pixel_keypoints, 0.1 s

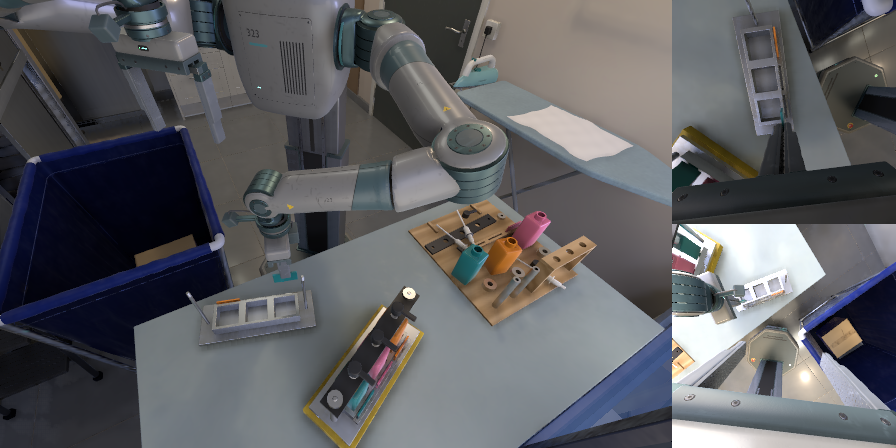R -292 -187 595, -1 67 74, -95 -23 19, 128. L -126 117 744, -1 66 75, -18 -74 65, 3. Base. Camera 789, 1 -67 -74

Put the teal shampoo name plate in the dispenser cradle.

R327261500 L440543565446580553446588560 B500500500
